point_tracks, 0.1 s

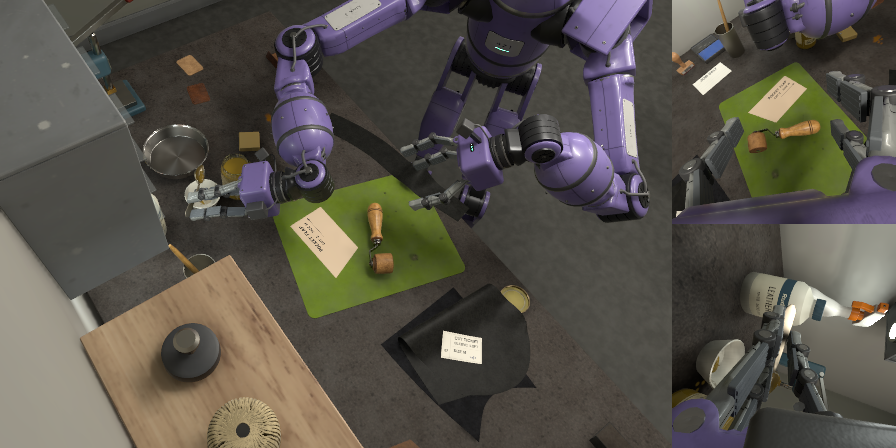R -283 -49 1216, -97 14 20, -24 -56 -79, 11. L 157 -86 1168, -83 27 48, 3 -86 52, 100. Camera 1148, 8 -52 -85
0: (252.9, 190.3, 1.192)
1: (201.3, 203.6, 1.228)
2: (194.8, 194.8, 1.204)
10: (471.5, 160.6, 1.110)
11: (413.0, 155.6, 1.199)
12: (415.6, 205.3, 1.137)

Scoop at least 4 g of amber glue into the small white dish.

0: (248.2, 184.8, 1.175)
1: (200.2, 201.0, 1.222)
2: (194.6, 195.8, 1.207)
10: (471.6, 160.5, 1.110)
11: (413.0, 155.6, 1.199)
12: (415.6, 205.2, 1.137)
